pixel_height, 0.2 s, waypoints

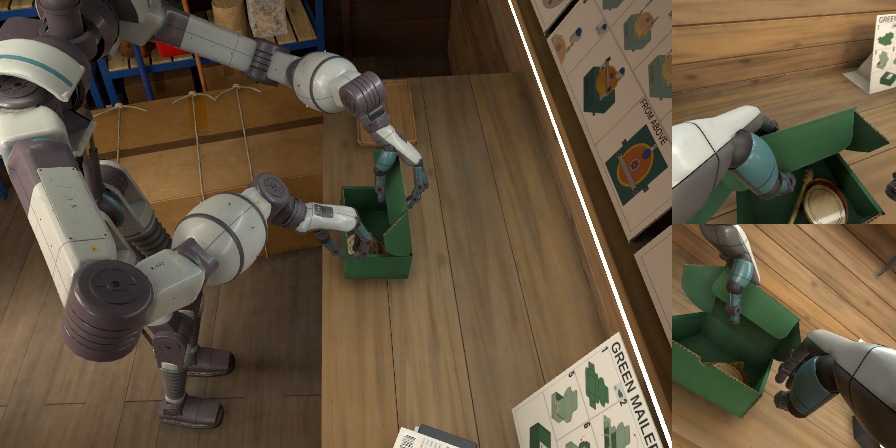R -34 1137 988, 23 97 -3, 97 -23 5, 13, tips 22 41 153, 33 74 155, 9 74 154. L 75 1137 1152, -22 87 -44, -97 -23 3, 44, tips 21 -33 153, 34 -96 155, 9 -98 154. Base. Camera 1278, -4 73 68, 100 5 0

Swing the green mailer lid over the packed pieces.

R362244157502499519501t499500500i500500500 L396197136499501503497t500498499i500502500m500500500 B500500500
